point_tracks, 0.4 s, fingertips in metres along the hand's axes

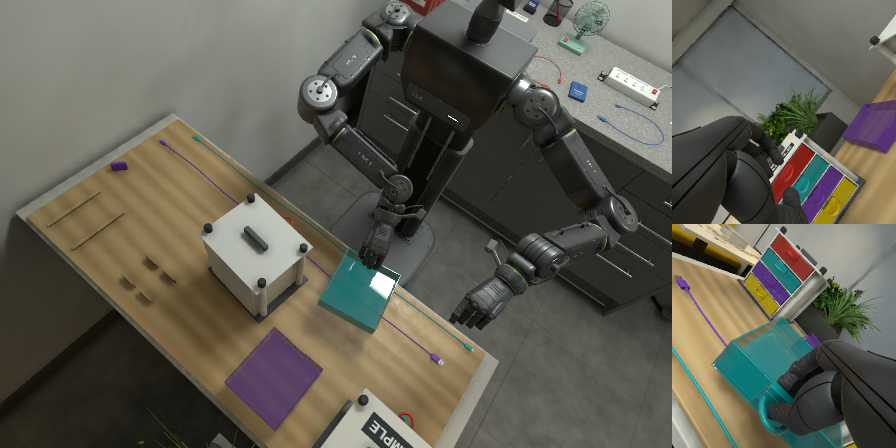R 99 100 1036, -21 67 71, -28 65 -70, 4, tips 12 32 104, 18 49 106, 3 48 105, -11 47 102, -23 44 92. L 241 192 807, -45 74 50, 67 -9 74, 15, tips 14 -20 90, 14 -59 92, 5 -36 62, -8 -34 55, -18 -33 50. Base. Camera 1010, 14 -50 -85
0: (387.7, 231.1, 0.951)
1: (374.4, 258.6, 1.044)
2: (372.5, 265.3, 1.028)
3 thumb: (0.012, 0.032, 0.104)
4 index: (0.018, 0.049, 0.106)
5 middle: (0.003, 0.048, 0.105)
6 ring: (-0.011, 0.047, 0.102)
7 little: (-0.023, 0.044, 0.092)
10: (494.5, 278.8, 0.748)
11: (459.4, 316.9, 0.820)
12: (451.6, 321.6, 0.794)
13 thumb: (0.014, -0.020, 0.090)
14 index: (0.014, -0.059, 0.092)
15 middle: (0.005, -0.036, 0.062)
16 ring: (-0.008, -0.034, 0.055)
17 little: (-0.018, -0.033, 0.050)
base: (0.000, 0.000, 0.000)

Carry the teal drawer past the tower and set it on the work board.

0: (371.0, 257.9, 0.928)
1: (357.6, 284.8, 1.018)
2: (355.1, 290.6, 1.004)
3 thumb: (0.011, 0.063, 0.088)
4 index: (0.016, 0.024, 0.093)
5 middle: (0.004, 0.038, 0.099)
6 ring: (-0.010, 0.042, 0.100)
7 little: (-0.022, 0.042, 0.092)
10: (494.7, 278.8, 0.748)
11: (459.6, 317.0, 0.820)
12: (451.7, 321.6, 0.794)
17 little: (-0.017, -0.033, 0.049)
